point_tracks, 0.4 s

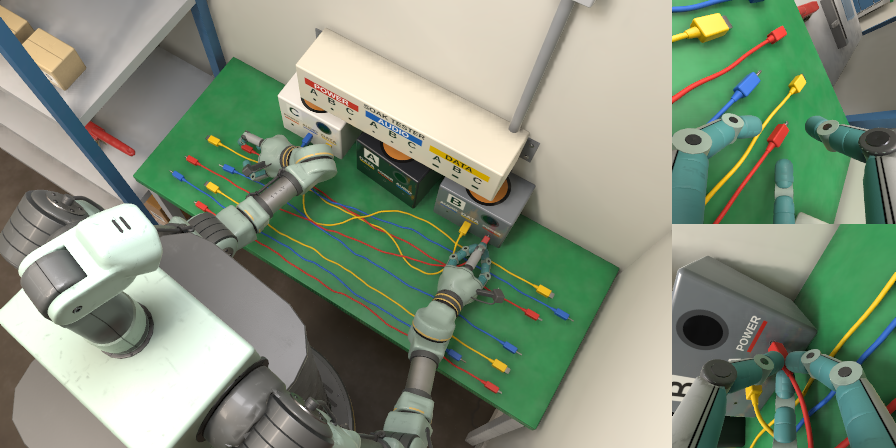R 311 57 1402, 53 -64 55, -12 58 80, 5, tips 0 -9 146, 8 6 146, -11 8 147. L -198 -170 1511, -66 -20 73, -51 -59 -62, 44, tips 0 30 146, 26 -15 146, -26 -15 146. Base. Camera 1372, -3 -38 -93
0: (455.6, 288.2, 1.336)
1: (481.1, 246.0, 1.392)
2: (477.6, 252.5, 1.412)
3: (0.000, -0.009, 0.146)
4: (0.008, 0.006, 0.146)
5: (-0.011, 0.008, 0.147)
10: (280.8, 156.2, 1.424)
11: (241.7, 140.7, 1.491)
12: (257.9, 158.8, 1.531)
13: (0.000, 0.030, 0.146)
14: (0.026, -0.015, 0.146)
15: (-0.026, -0.015, 0.146)
base: (0.000, 0.000, 0.000)

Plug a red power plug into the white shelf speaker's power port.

0: (458.5, 283.1, 1.337)
1: (483.8, 241.7, 1.394)
2: (481.0, 246.8, 1.410)
3: (0.000, -0.004, 0.144)
4: (0.001, 0.000, 0.142)
5: (-0.002, 0.001, 0.142)
10: (281.1, 156.1, 1.424)
11: (242.0, 140.5, 1.492)
12: (258.2, 158.7, 1.531)
14: (0.027, -0.016, 0.146)
base: (0.000, 0.000, 0.001)
